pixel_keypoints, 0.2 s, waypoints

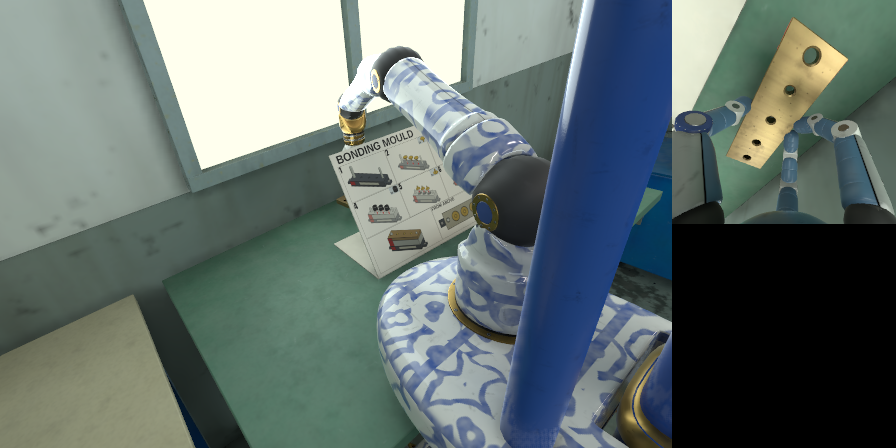R 71 -104 1099, 12 85 51, -68 -30 67, 40, tips 0 -48 147, 9 16 141, -10 16 141. Base. Camera 1375, -12 -85 -52

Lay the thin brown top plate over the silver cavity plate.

R519365470528427475518422467t500531492i491482491m509483491 B500500500
